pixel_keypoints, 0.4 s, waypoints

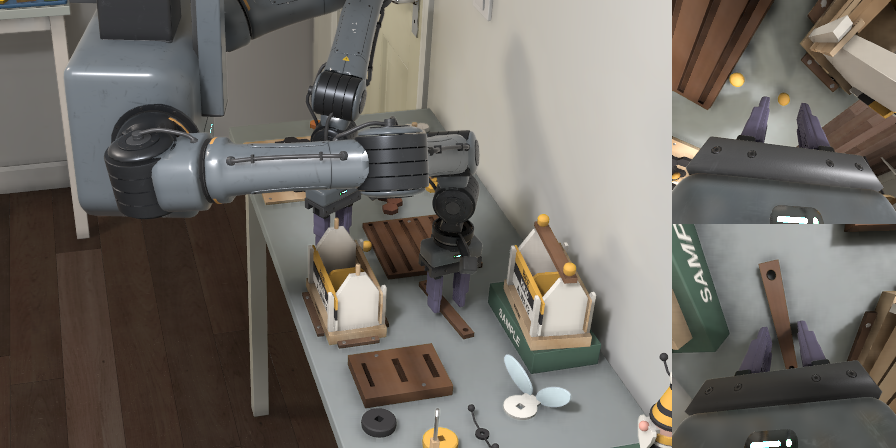R 191 132 1935, -2 85 53, -92 19 -34, 38. L -6 25 2045, -2 84 53, -72 36 -59, 40. Base. Camera 1165, 2 -85 -53

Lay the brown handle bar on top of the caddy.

R613532503613617499604620506 L497434500
